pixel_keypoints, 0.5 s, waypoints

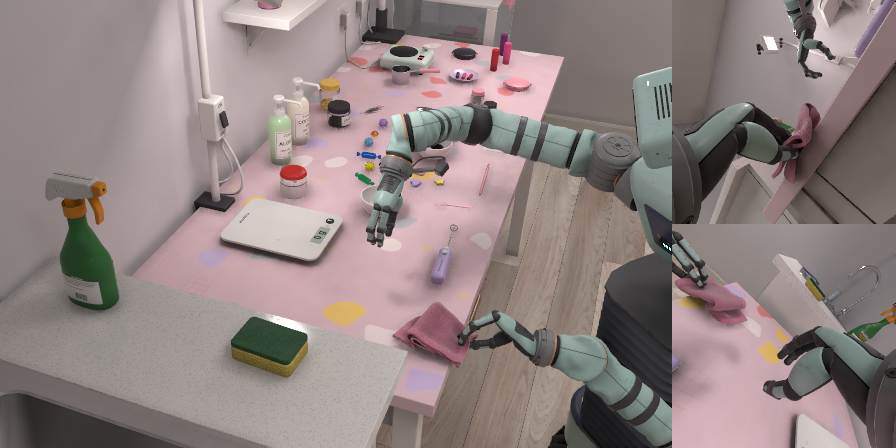R 89 22 1433, -9 90 42, -46 34 -82, 36, tips 13 15 104, 18 64 105, 3 64 105. L 225 201 1319, -90 35 26, 42 86 29, 1, tips 12 -29 106, 18 -44 106, 3 -42 106. Camera 917, 1 -83 -56

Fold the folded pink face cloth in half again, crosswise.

R554428500553508501539525498t500500500i500500500m500500500 L692591480626631480623620481t502477491i499513494m501508496
